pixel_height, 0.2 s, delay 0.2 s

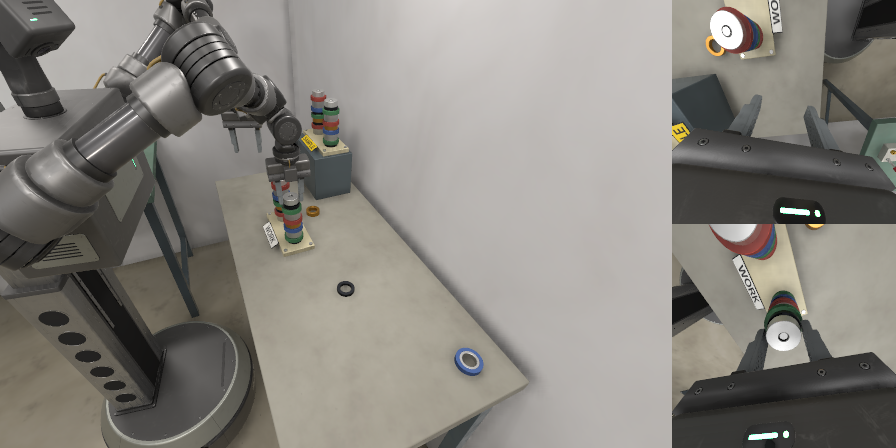R -121 495 745, 0 100 0, 96 0 29, 47. L -269 425 917, 0 100 0, -100 0 -6, 60. Base. Camera 667, 1 62 78, 100 -1 0

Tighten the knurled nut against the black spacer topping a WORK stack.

R290197172500610500492 L247147242500500500500 B500500500
